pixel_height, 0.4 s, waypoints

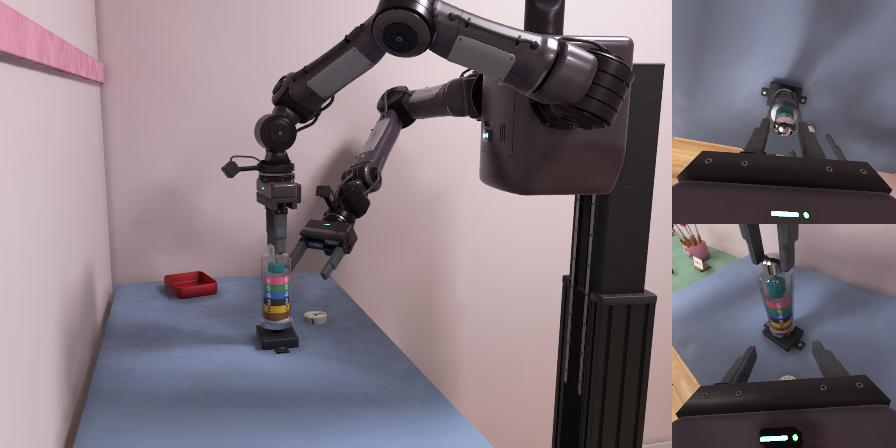R -56 333 1278, -44 58 -68, -84 0 54, 80. L -111 259 1182, 0 100 0, -37 0 93, 40. Base. Camera 452, 0 18 98, 100 -1 0

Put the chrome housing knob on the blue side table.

R307268120 L276243193500600500500 B500500500
